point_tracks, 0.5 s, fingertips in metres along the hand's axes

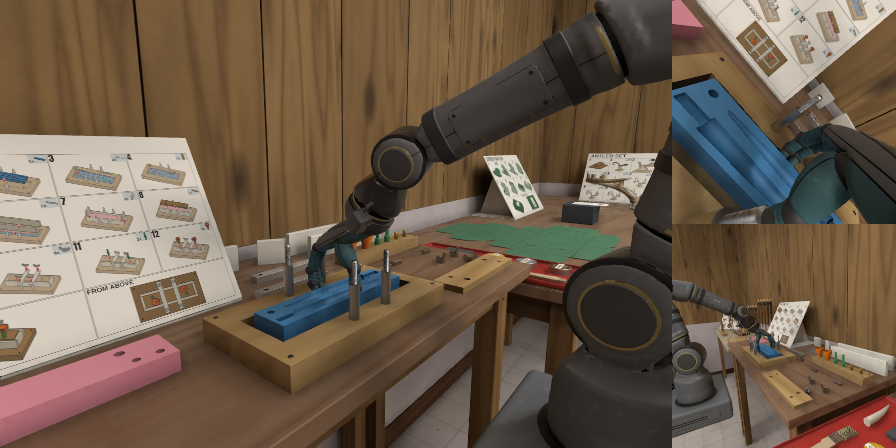R 0 97 551, 4 98 20, -74 -11 66, 52, tips 13 7 105, 20 72 106, 6 72 106. Base. Camera 238, -1 -98 -18
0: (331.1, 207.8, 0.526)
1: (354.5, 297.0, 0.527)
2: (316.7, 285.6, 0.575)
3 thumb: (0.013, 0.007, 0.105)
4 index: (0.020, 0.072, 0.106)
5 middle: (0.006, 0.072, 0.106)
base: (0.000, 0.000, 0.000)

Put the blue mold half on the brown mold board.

0: (331.0, 203.2, 0.526)
1: (355.7, 292.9, 0.525)
2: (315.5, 281.3, 0.575)
3 thumb: (0.013, 0.005, 0.105)
4 index: (0.020, 0.075, 0.106)
5 middle: (0.006, 0.075, 0.106)
